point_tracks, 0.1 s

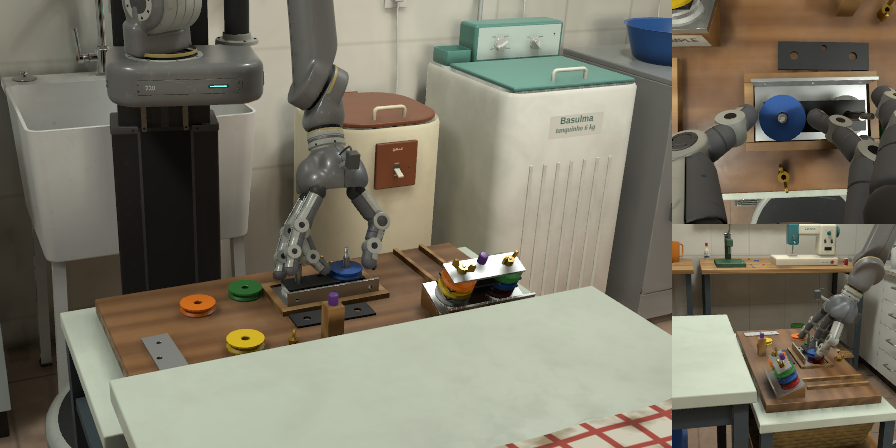R 13 54 1398, 15 98 -12, -94 10 -33, 53, tips 0 -40 176, 30 97 175, 0 35 178, -30 97 175. Camera 1439, 3 -93 -37
0: (331.7, 182.5, 1.412)
1: (364.9, 255.1, 1.410)
2: (321.3, 260.5, 1.386)
3: (0.000, -0.040, 0.176)
4: (0.030, 0.097, 0.175)
5: (0.000, 0.035, 0.178)
6: (-0.030, 0.097, 0.175)

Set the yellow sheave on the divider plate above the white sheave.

0: (332.0, 173.6, 1.406)
1: (365.9, 246.3, 1.405)
2: (321.0, 251.8, 1.380)
4: (0.030, 0.114, 0.165)
5: (0.000, 0.037, 0.178)
6: (-0.030, 0.117, 0.163)
